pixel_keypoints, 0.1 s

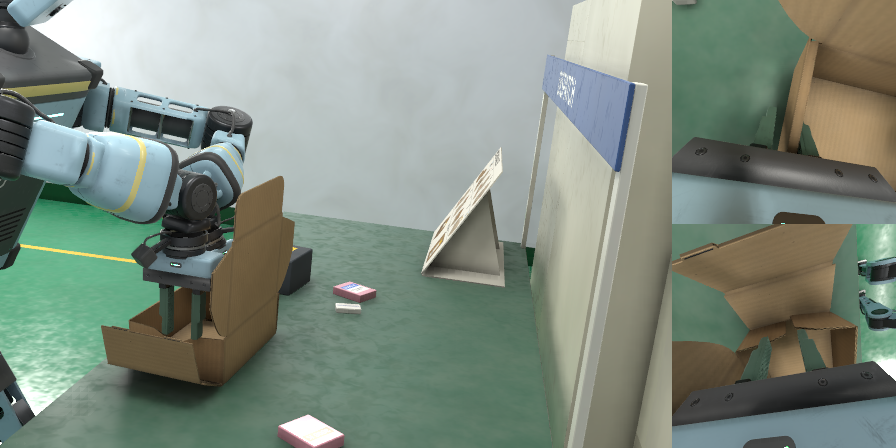R -234 158 1239, -6 97 24, -95 -13 28, 38. L -177 156 1475, 40 91 11, -28 24 -93, 23. Base. Camera 552, 9 -97 -24

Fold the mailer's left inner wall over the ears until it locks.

R348553502360671502329660501 L376551504400645507407634503 B500500500
